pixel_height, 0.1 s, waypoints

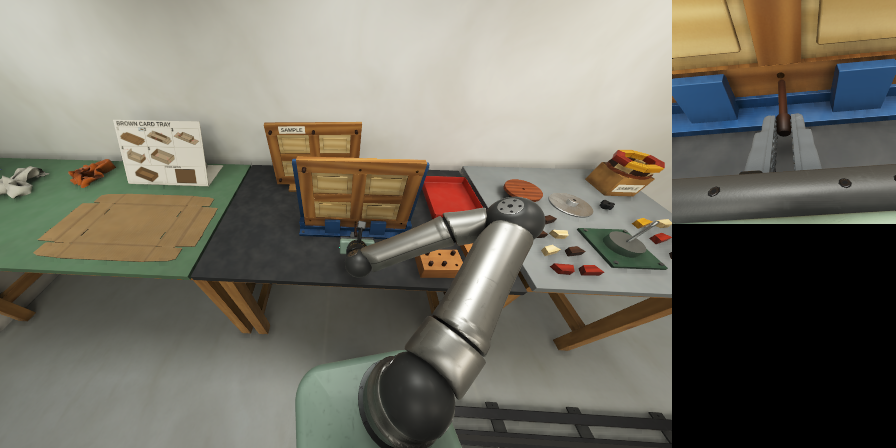R 74 641 540, 5 49 87, 100 0 -5, 13. Base. Head -9 47. Camera 705, 0 73 68, 100 0 0

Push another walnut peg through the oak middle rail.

R355233063499500500487 B500500500 E499500
